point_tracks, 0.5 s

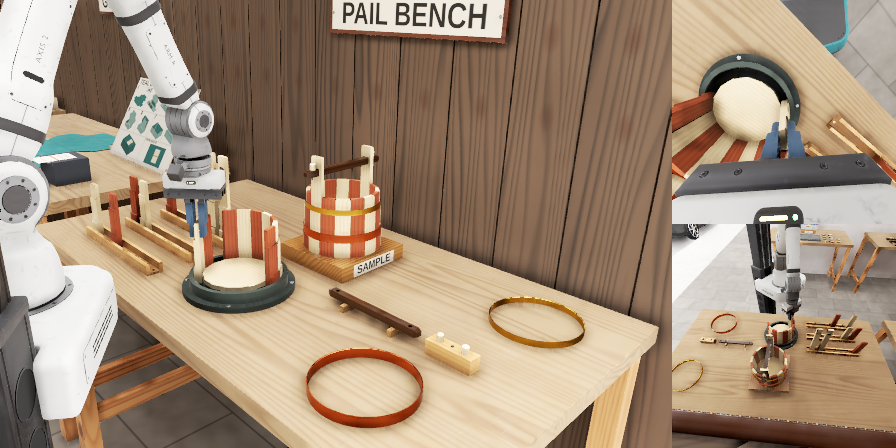R -275 13 1181, -1 93 36, -100 -3 3, 9. Base. Camera 547, 1 -94 -35
0: (192.8, 171.3, 1.138)
1: (204.4, 229.6, 1.180)
2: (190.1, 229.2, 1.181)
base: (0.000, 0.000, 0.000)

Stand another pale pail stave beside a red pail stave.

0: (192.8, 171.6, 1.138)
1: (209.1, 230.0, 1.180)
2: (185.3, 229.4, 1.182)
